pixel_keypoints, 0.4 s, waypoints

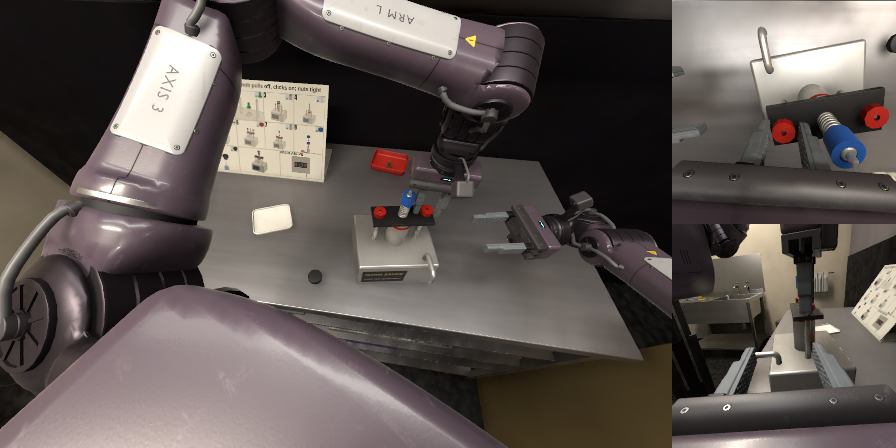R 314 19 512, -100 4 1, -3 -81 59, 64. L 194 -32 510, 1 59 81, -97 -18 14, 32. Base. Camera 607, 0 -59 -81

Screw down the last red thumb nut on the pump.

R702509500654538500638489500 L611409499583484475596468523 B500500500
